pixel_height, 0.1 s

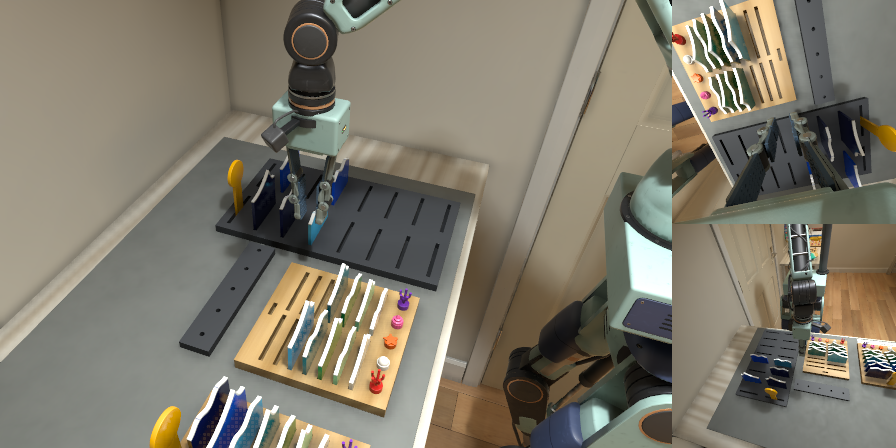R -20 529 657, 0 100 0, -95 0 33, 22. Base. Camera 688, 2 65 76, 100 -4 0

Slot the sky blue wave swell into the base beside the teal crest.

R311194150500500500500
